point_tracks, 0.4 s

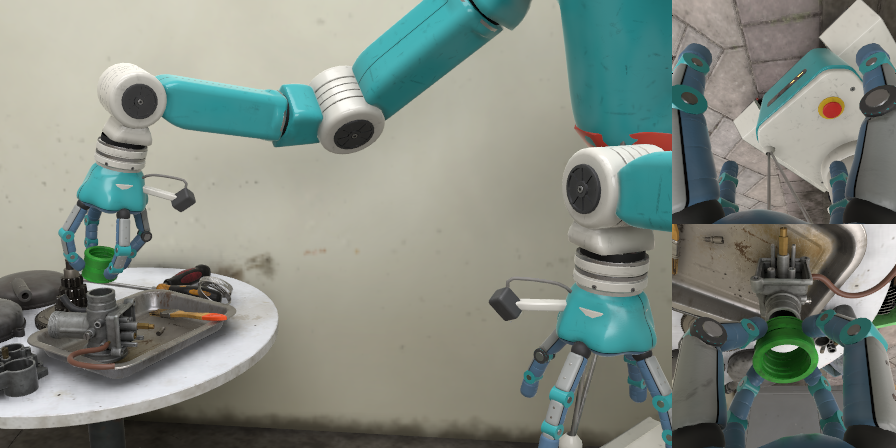R -296 47 887, -25 93 26, -75 -2 -66, 41, tips 0 -26 123, 28 0 122, 0 27 123, -27 0 122. L 237 175 639, 1 97 25, -63 -19 76, 126, tips 0 73 123, 73 0 123, 0 -73 123, -73 0 123. Camera 396, 0 -97 -25
0: (117.2, 169.4, 0.856)
1: (123.7, 259.6, 0.907)
2: (77.3, 260.3, 0.867)
3: (0.000, -0.026, 0.123)
4: (0.028, 0.000, 0.122)
5: (0.000, 0.027, 0.123)
6: (-0.027, 0.000, 0.122)
10: (607.4, 290.8, 0.608)
11: (528.6, 385.7, 0.694)
12: (675.1, 450.3, 0.583)
13: (0.000, 0.073, 0.123)
14: (0.073, 0.000, 0.123)
15: (0.000, -0.073, 0.123)
16: (-0.073, 0.000, 0.123)

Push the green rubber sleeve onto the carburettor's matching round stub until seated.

0: (117.4, 186.6, 0.863)
1: (118.4, 275.3, 0.909)
2: (83.6, 276.4, 0.878)
3: (0.000, -0.022, 0.121)
4: (0.022, 0.000, 0.121)
5: (0.000, 0.021, 0.120)
6: (-0.022, 0.000, 0.120)
10: (607.6, 290.7, 0.608)
11: (528.7, 385.6, 0.694)
12: (675.3, 450.2, 0.583)
